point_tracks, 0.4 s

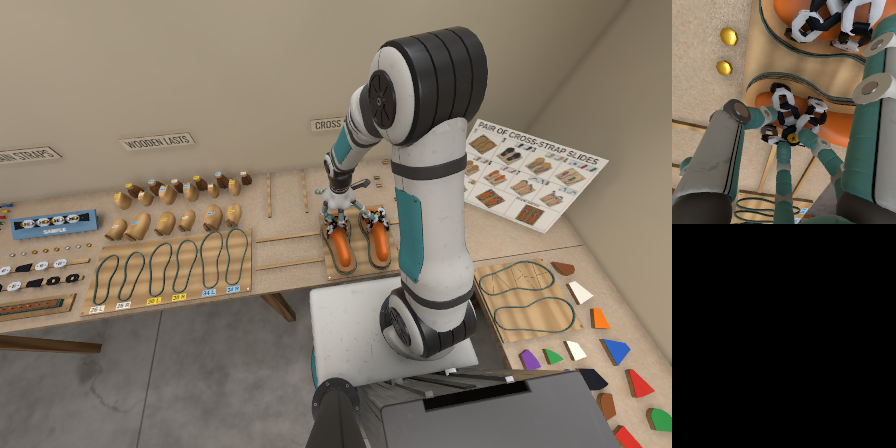R 10 -38 887, 0 50 87, -49 75 -44, 35, tips 0 -26 147, 112 -36 130, 16 18 145, -15 20 146, -111 -36 131. Base. Camera 862, 0 -49 -87
0: (338.3, 191.9, 0.783)
1: (341.4, 206.8, 0.899)
2: (334.0, 218.1, 0.875)
3: (0.000, -0.026, 0.147)
4: (0.112, -0.036, 0.130)
5: (0.016, 0.018, 0.145)
6: (-0.015, 0.020, 0.146)
7: (-0.111, -0.036, 0.131)
base: (0.000, 0.000, 0.000)

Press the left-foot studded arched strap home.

0: (338.6, 192.1, 0.782)
1: (341.7, 206.7, 0.898)
2: (334.4, 217.9, 0.875)
3: (0.000, -0.021, 0.145)
4: (0.113, -0.036, 0.129)
5: (0.014, 0.019, 0.146)
6: (-0.013, 0.019, 0.145)
7: (-0.113, -0.037, 0.129)
